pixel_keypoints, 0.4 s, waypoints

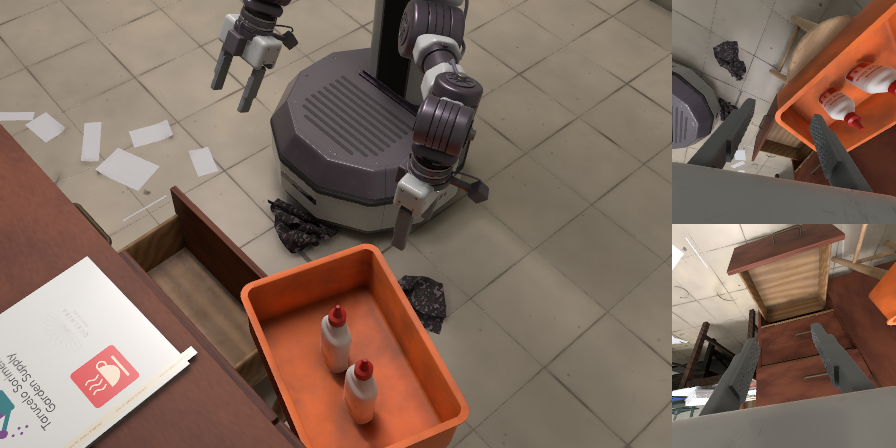R -194 -233 1359, -38 78 50, 68 60 -42, 68. L 124 7 1206, -11 64 76, -57 58 -58, 72. Camera 1636, 4 -60 -80

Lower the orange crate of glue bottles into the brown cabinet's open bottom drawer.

R401236460362309457391346458 L599455444558547453601517443
